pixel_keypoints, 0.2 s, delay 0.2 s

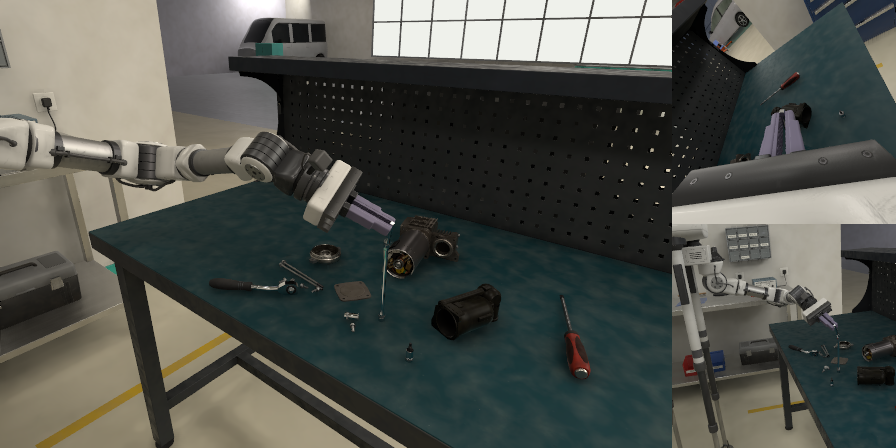R 79 0 699, 87 49 -4, -42 71 -57, 6. Camera 478, 1 -92 -40

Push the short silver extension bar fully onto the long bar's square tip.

R483445507548491501544503505
